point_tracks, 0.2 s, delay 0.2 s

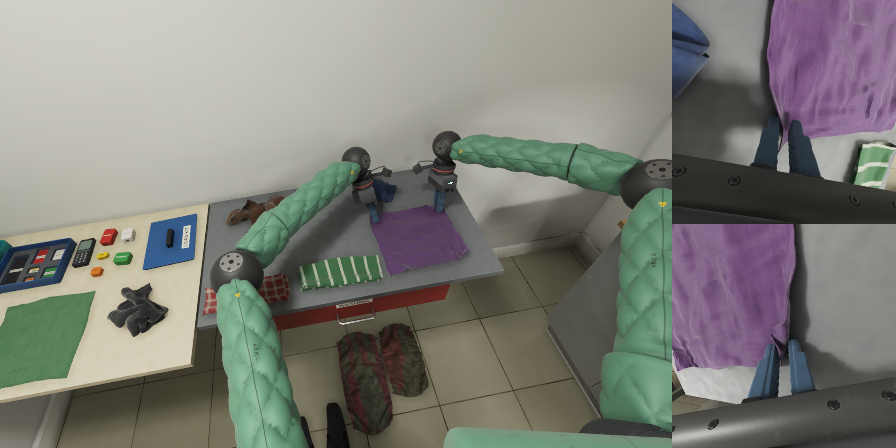R 345 -58 1157, 1 88 47, -17 -46 87, 12. L 130 -22 1147, 33 81 48, 5 49 -87, 12. Base. Camera 1645, -7 -65 -75
0: (442.2, 171.8, 1.101)
1: (439.4, 207.8, 1.143)
2: (435.2, 203.8, 1.171)
10: (363.5, 185.3, 1.090)
11: (374.8, 218.7, 1.133)
12: (373.4, 214.2, 1.161)
base: (0.000, 0.000, 0.000)

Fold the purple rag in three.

0: (442.8, 173.4, 1.093)
1: (439.0, 208.4, 1.147)
2: (434.1, 202.0, 1.179)
10: (366.1, 186.7, 1.081)
11: (375.2, 219.3, 1.137)
12: (372.9, 212.4, 1.169)
